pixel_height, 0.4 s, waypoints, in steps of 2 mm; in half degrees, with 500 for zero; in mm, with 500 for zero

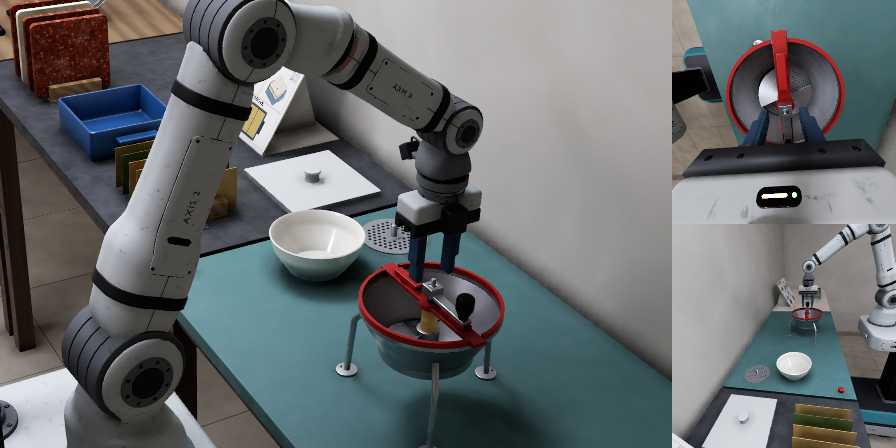R 179 831 1327, 0 100 0, 85 0 53, 44. Camera 1880, 3 50 87, 100 -5 0

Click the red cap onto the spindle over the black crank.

R387235534500500500500
